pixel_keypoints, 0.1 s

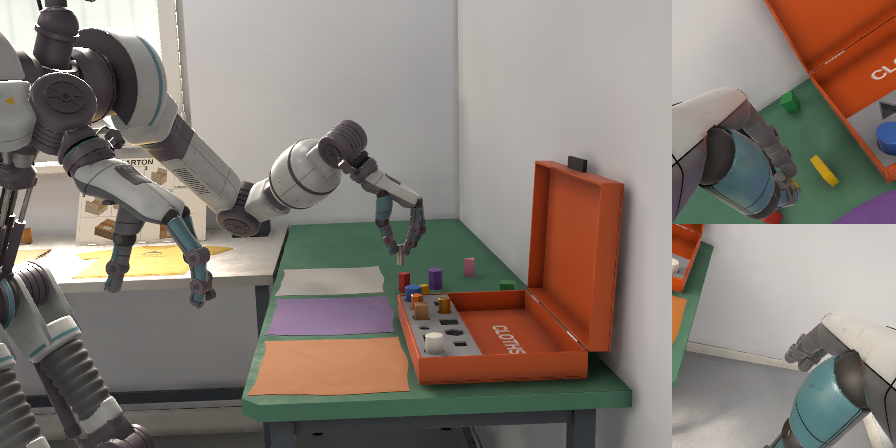R -233 79 944, 3 98 18, 91 4 -41, 119, tips 21 -14 152, 30 130 154, 6 130 155. L 139 47 1570, 4 98 19, -100 4 0, 5, tips 21 -44 154, 30 -69 156, 6 -69 154. Camera 461, -4 -98 -18

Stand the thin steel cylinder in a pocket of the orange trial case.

R314453499279583500366595500t500500500 L565453467562538467571537467t501490497i499509497m501503499
